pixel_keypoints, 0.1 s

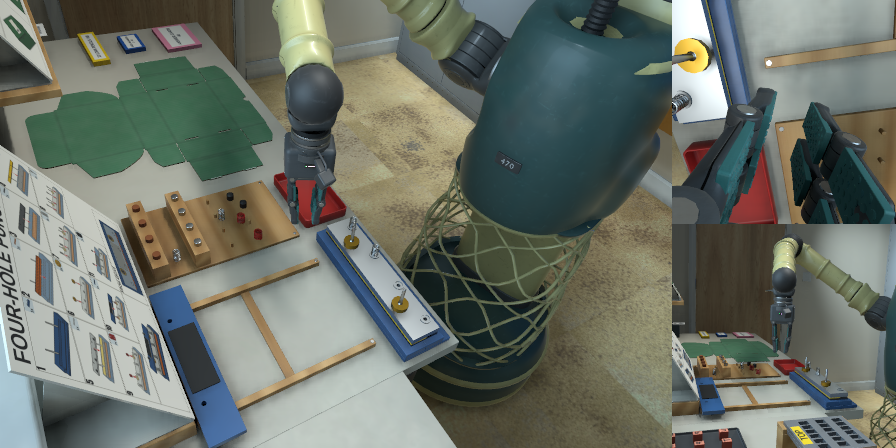R -56 -29 919, -10 71 70, -99 0 -14, 24. Base. Camera 756, 11 -70 -70

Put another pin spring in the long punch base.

R443391520452469517428468518 B500500500
